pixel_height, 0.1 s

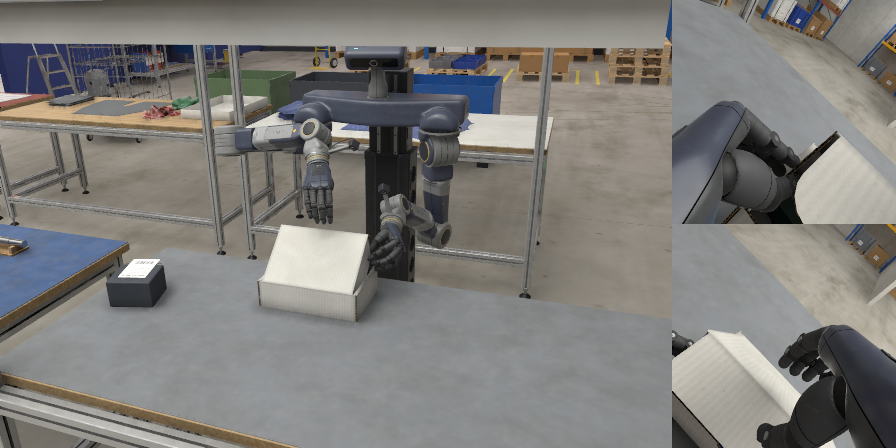R -37 574 1491, 8 98 -16, -1 -16 -99, 60, tips 15 9 125, 21 84 125, 4 84 125, -12 85 122, -28 87 109. L 72 678 1438, -72 35 -59, -63 0 77, 3, tips 16 -34 125, 22 -52 126, 4 -52 124, -12 -60 121, -28 -49 110. Base. Camera 793, -1 37 93, 100 3 0

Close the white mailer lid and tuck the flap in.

R336223198504493506501t500500500i500500500m500500500r500500500l500500500 L370258114500501500497t503489497i498509497m500500500r500500500l500499500 B500500500
